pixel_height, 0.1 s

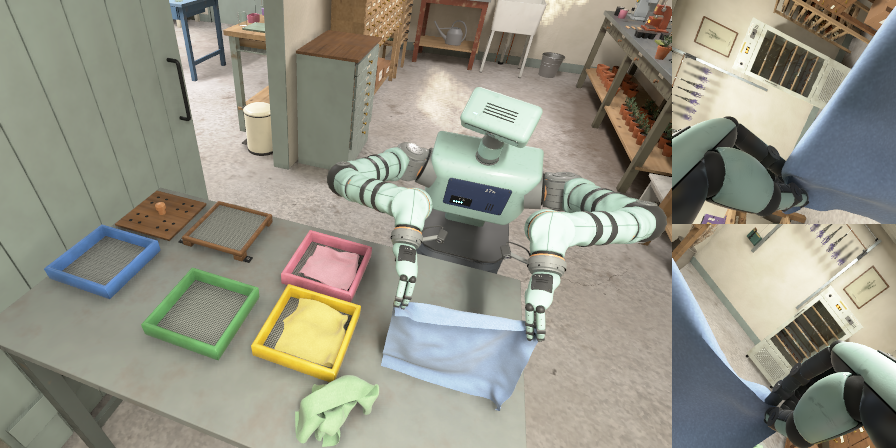R 159 618 516, -12 93 -35, -17 -36 -92, 0, tips 13 36 102, 18 46 105, 4 46 104. L 395 603 435, 11 90 -42, 50 32 81, 0, tips 13 -32 106, 18 -43 106, 3 -39 106. Base. Camera 858, 3 63 77, 100 -4 0

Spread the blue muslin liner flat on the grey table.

R400300229501500500500t501507497i499493497m500500500 L530332244501500499501t501482493i498511495m502505497 B500500500
